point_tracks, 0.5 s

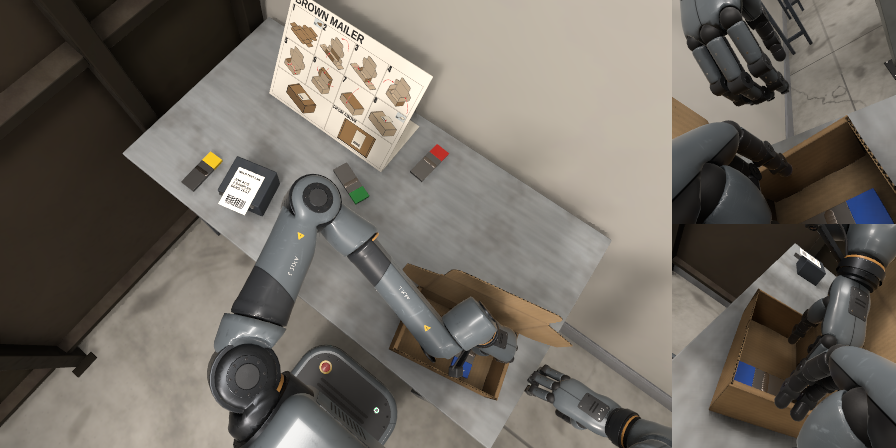R 433 362 815, -1 32 95, -72 -66 21, 52, tips 17 13 123, 27 80 124, 6 81 125, -16 81 121. L 324 275 884, -6 29 96, -96 -28 3, 43, tips 17 -8 125, 28 -91 127, 6 -44 74, -13 -40 66. Base. Camera 1827, 1 -31 -95
0: (581.6, 406.6, 0.701)
1: (561.0, 412.8, 0.808)
2: (531.9, 386.5, 0.823)
3: (0.017, 0.013, 0.123)
4: (0.027, 0.080, 0.124)
5: (0.006, 0.081, 0.125)
6: (-0.016, 0.081, 0.121)
10: (505.9, 347.3, 0.770)
11: (466.9, 342.5, 0.885)
12: (494.3, 350.8, 0.883)
13: (0.017, -0.008, 0.125)
14: (0.028, -0.091, 0.127)
15: (0.006, -0.044, 0.074)
16: (-0.013, -0.040, 0.066)
base: (0.000, 0.000, 0.000)

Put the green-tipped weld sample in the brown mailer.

0: (581.7, 406.6, 0.702)
1: (561.1, 412.7, 0.808)
2: (532.0, 386.5, 0.823)
4: (0.027, 0.081, 0.124)
10: (521.9, 347.7, 0.656)
11: (476.6, 344.8, 0.770)
12: (502.9, 349.7, 0.771)
13: (0.018, -0.018, 0.124)
14: (0.027, -0.079, 0.127)
15: (0.006, -0.044, 0.072)
16: (-0.013, -0.040, 0.064)
base: (0.000, 0.000, 0.001)
